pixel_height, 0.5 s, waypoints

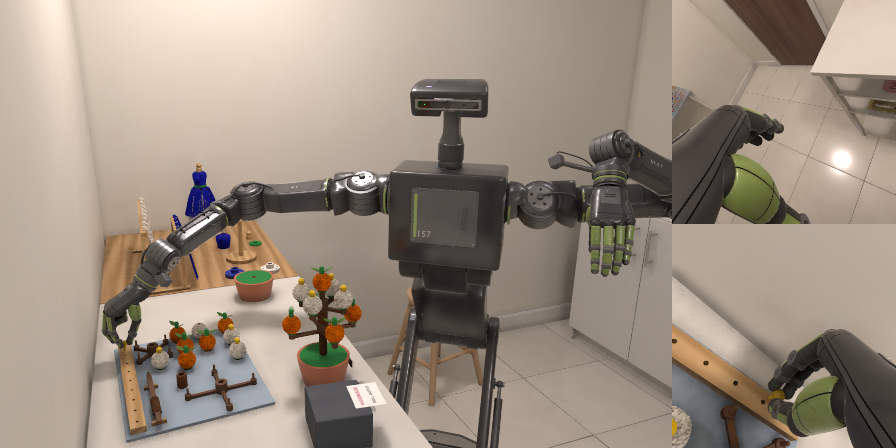R -512 660 1218, -3 100 -4, -88 -5 -47, 4, tips 15 37 124, 24 56 126, 6 57 125, -10 42 57, -21 41 51. L 501 391 1037, 0 100 0, 32 0 95, 96, tips 15 12 123, 21 -106 124, 4 -106 125, -13 -107 122, -28 -104 102. Base. Camera 721, 0 29 96, 100 1 0

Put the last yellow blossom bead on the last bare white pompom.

R144321095501520499496t501511497i499494498m500495498r499501499l500500500 L595257329
